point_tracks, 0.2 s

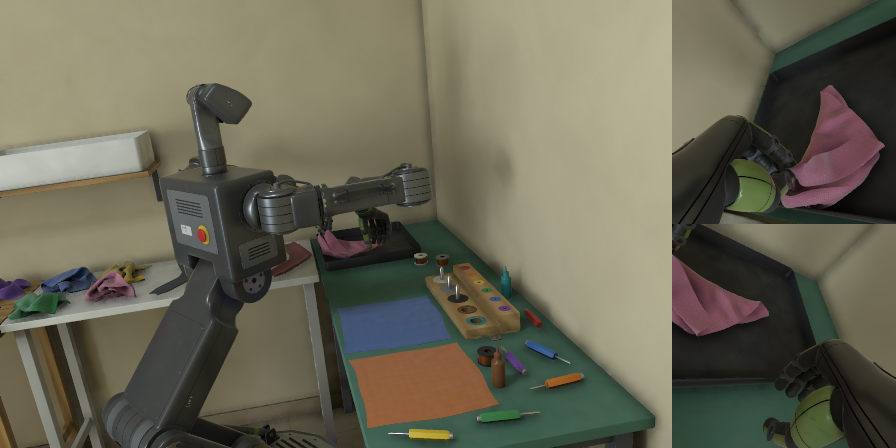R 114 57 1757, 14 95 28, 46 -31 83, 30, tips 15 24 125, 21 69 125, 4 69 125, -12 70 121, -28 72 109. L -42 25 1938, 19 92 33, -77 35 -53, 0, tips 17 -50 121, 23 -59 126, 3 -53 126, -13 -49 122, -27 -50 109. Base. Camera 663, -12 -95 -29
0: (366.6, 204.4, 1.724)
1: (368.2, 244.0, 1.736)
2: (374.7, 238.5, 1.778)
3: (0.015, 0.024, 0.125)
4: (0.021, 0.069, 0.125)
5: (0.004, 0.069, 0.125)
6: (-0.012, 0.070, 0.121)
7: (-0.028, 0.072, 0.109)
10: (315.9, 197.6, 1.898)
11: (320.6, 231.4, 1.933)
12: (325.2, 229.3, 1.944)
13: (0.017, -0.050, 0.121)
14: (0.023, -0.059, 0.126)
15: (0.003, -0.053, 0.126)
16: (-0.013, -0.049, 0.122)
17: (-0.027, -0.050, 0.109)
base: (0.000, 0.000, 0.000)

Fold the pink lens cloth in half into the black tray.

0: (366.7, 204.4, 1.724)
1: (368.1, 244.1, 1.736)
2: (374.7, 238.6, 1.778)
3: (0.015, 0.024, 0.124)
5: (0.004, 0.069, 0.126)
6: (-0.012, 0.070, 0.122)
10: (312.8, 200.7, 1.901)
11: (317.5, 234.4, 1.935)
12: (322.1, 232.3, 1.946)
13: (0.020, -0.078, 0.103)
14: (0.019, -0.033, 0.115)
15: (0.004, -0.042, 0.120)
16: (-0.013, -0.048, 0.122)
17: (-0.027, -0.051, 0.109)
